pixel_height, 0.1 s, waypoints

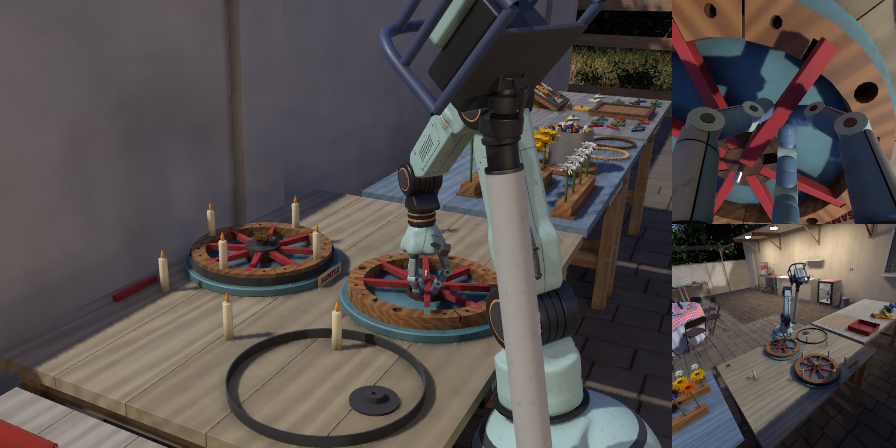R 199 675 1449, 8 99 -6, -99 9 10, 10, tips 0 -18 146, 8 7 144, -7 7 144. Base. Camera 753, 0 34 94, 100 -1 0

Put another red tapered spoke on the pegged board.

R424290072497497504491t500509496i498495498m502495498 B500500500
